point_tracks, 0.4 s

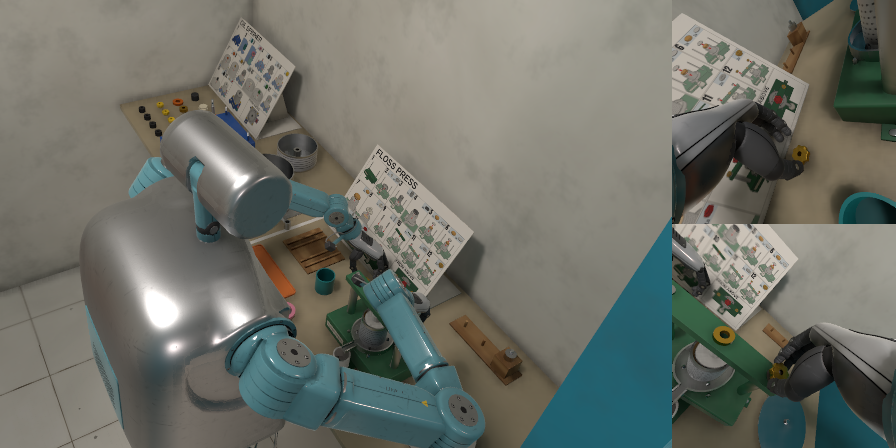R 157 232 1334, -10 73 68, 84 -31 45, 22, tips 15 27 124, 24 64 125, 6 65 125. L 83 134 1653, -10 73 67, -99 -15 2, 43, tips 15 -18 124, 24 -76 126, 6 -76 125. Base. Camera 1264, 10 -73 -68
0: (414.5, 291.2, 1.252)
1: (397.0, 329.2, 1.324)
2: (411.7, 322.0, 1.343)
3: (0.015, 0.027, 0.124)
4: (0.024, 0.064, 0.125)
5: (0.006, 0.065, 0.125)
10: (370.4, 240.1, 1.572)
11: (353.5, 269.0, 1.654)
12: (375.6, 272.4, 1.652)
13: (0.015, -0.018, 0.124)
14: (0.024, -0.076, 0.126)
15: (0.006, -0.076, 0.125)
base: (0.000, 0.000, 0.000)

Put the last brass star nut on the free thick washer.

0: (414.5, 291.4, 1.253)
1: (399.5, 328.1, 1.328)
2: (409.1, 323.4, 1.341)
3: (0.017, 0.049, 0.117)
4: (0.022, 0.053, 0.122)
5: (0.006, 0.054, 0.121)
10: (370.3, 240.9, 1.574)
11: (353.2, 269.5, 1.656)
12: (376.0, 273.1, 1.655)
13: (0.014, -0.017, 0.124)
15: (0.006, -0.077, 0.125)
